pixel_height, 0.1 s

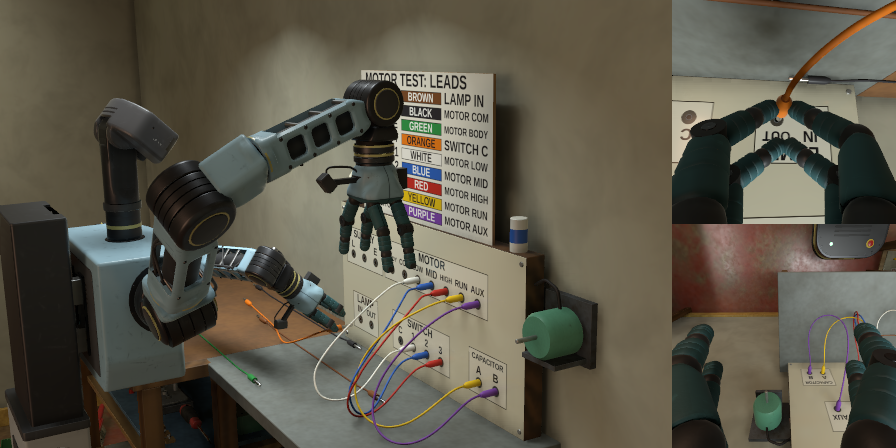R 50 308 1265, 0 100 0, -47 0 88, 112, tips 19 -66 131, 19 66 131, -19 66 131, -19 -66 131. L -20 597 1846, 63 66 40, -54 0 84, 6, tips 18 11 130, 19 -12 130, -19 -6 129, -19 6 129. Base. Camera 691, -1 20 98, 100 3 0

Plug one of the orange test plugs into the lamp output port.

R375252383500500500500i500500500m500500500r500500500 L343319089501493501494t500494497i500512495m500506497r500494497 B500500500
